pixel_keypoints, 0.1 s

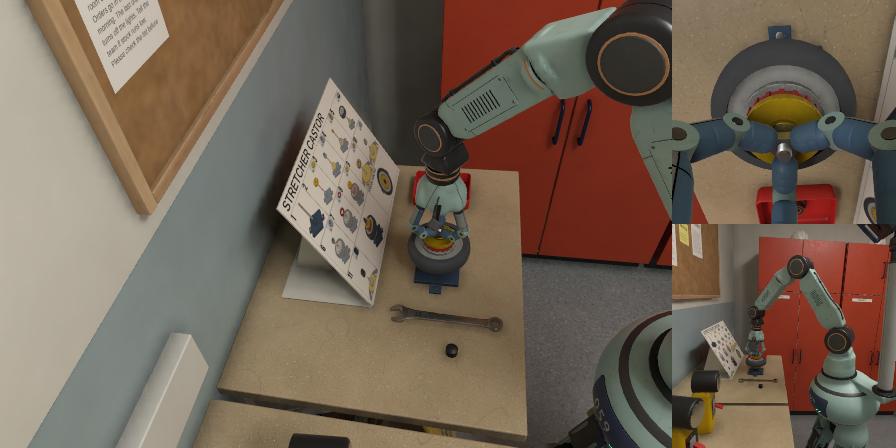R 201 17 1042, 10 69 72, -70 -47 55, 12, tips 0 -14 132, 12 7 132, -13 8 132. Base. Camera 886, -11 -69 -71

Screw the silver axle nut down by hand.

R604444500604517502600506498t500506497i492495494m507494495 B500500500
